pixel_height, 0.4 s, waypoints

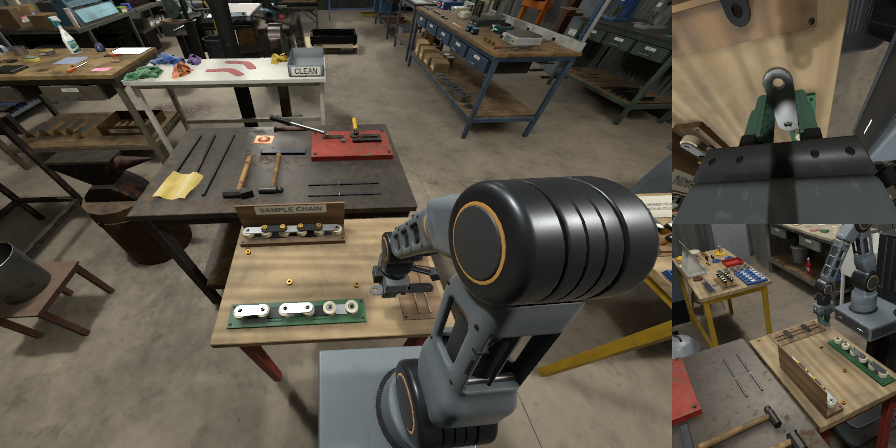R 142 619 315, 1 100 0, 5 0 -100, 28. Base. Camera 724, 0 75 66, 100 0 0

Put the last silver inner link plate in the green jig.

R350295099500500501489 B500500500
